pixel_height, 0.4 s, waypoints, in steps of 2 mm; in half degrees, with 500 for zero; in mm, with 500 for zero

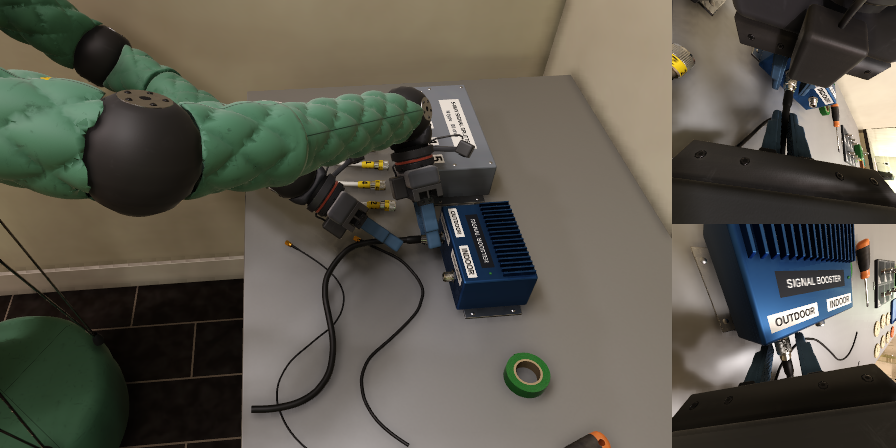R 159 744 633, 23 75 -62, 7 -65 -76, 31. L 97 747 627, 82 45 -34, 7 -67 -74, 9. Camera 1637, 0 75 67, 100 0 0

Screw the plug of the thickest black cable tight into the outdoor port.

R429235447469500498478 L393241445500500500497
